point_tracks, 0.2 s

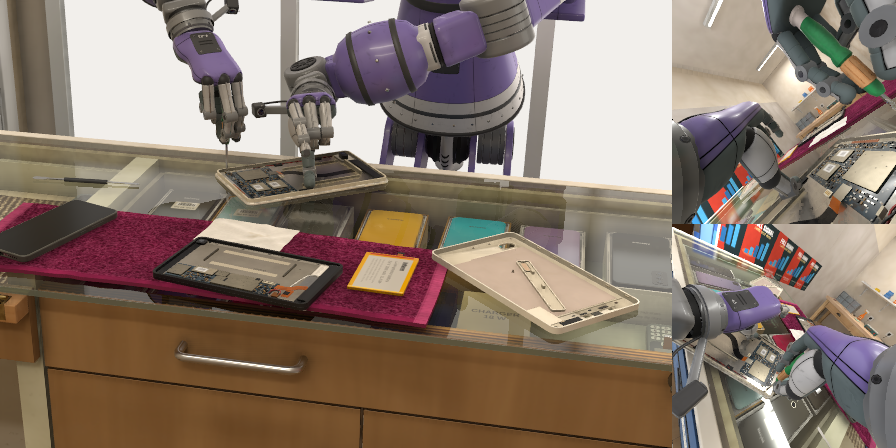R -153 -129 1501, 5 95 31, 47 26 -85, 14, tips 15 32 125, 24 61 125, 6 61 125, -10 40 66. L -38 -78 1437, 9 89 -45, 3 45 89, 47, tips 15 -5 122, 15 -90 124, 7 -44 74, -10 -40 66. Camera 538, 2 -92 -39
0: (217.4, 42.9, 1.463)
1: (219.8, 127.5, 1.515)
2: (229.2, 132.0, 1.487)
3: (0.015, 0.032, 0.125)
4: (0.024, 0.061, 0.125)
5: (0.006, 0.061, 0.125)
6: (-0.010, 0.040, 0.066)
10: (299.8, 88.1, 1.490)
11: (307.7, 176.1, 1.466)
12: (304.9, 151.0, 1.407)
13: (0.015, -0.005, 0.122)
14: (0.015, -0.090, 0.124)
15: (0.007, -0.044, 0.074)
16: (-0.010, -0.040, 0.066)

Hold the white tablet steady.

0: (213.6, 45.3, 1.459)
1: (215.6, 130.1, 1.511)
2: (232.6, 132.8, 1.490)
4: (0.023, 0.062, 0.125)
10: (299.2, 89.8, 1.491)
11: (307.3, 178.8, 1.470)
12: (304.2, 151.8, 1.405)
13: (0.018, 0.000, 0.122)
15: (0.007, -0.043, 0.074)
